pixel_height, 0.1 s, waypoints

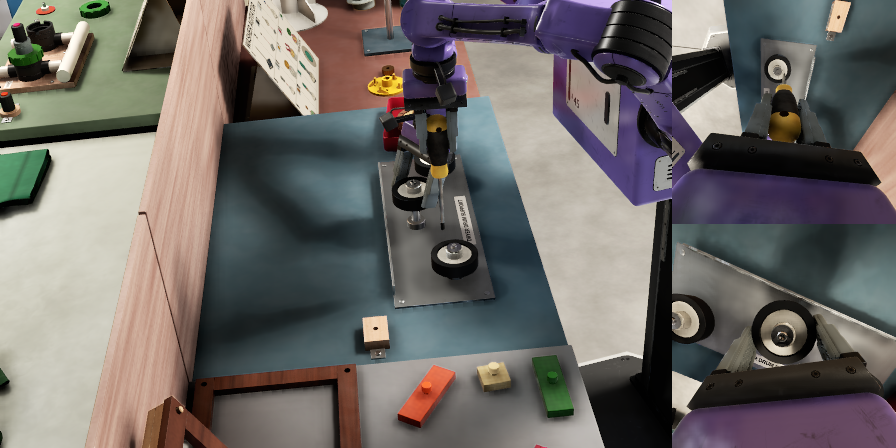R 35 1043 1579, -29 93 -20, -57 0 82, 79. L 74 846 1414, 0 100 0, -100 0 5, 35. Base. Camera 1123, -6 57 82, 99 10 0

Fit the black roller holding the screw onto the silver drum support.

R414195070499500501490 L437141278500499500490 B501500500
